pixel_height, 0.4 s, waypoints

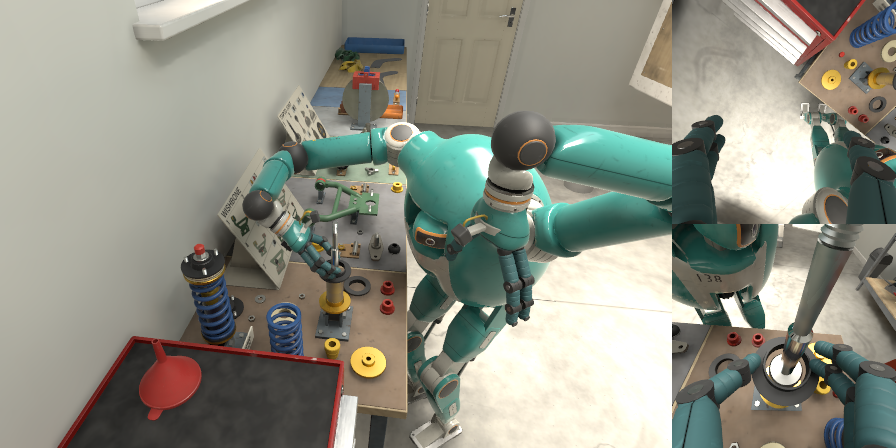R -3 681 784, 77 62 -16, -9 -15 -99, 55, tips 0 -34 145, 12 41 146, -12 36 149. L 229 446 472, 0 100 0, -44 0 90, 126, tips 0 75 145, 12 -74 147, -12 -74 147. Base. Camera 895, 0 58 81, 100 0 0

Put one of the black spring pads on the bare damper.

R333283141500500500485t500515496i500500501m500479496 L482280449 B500500500
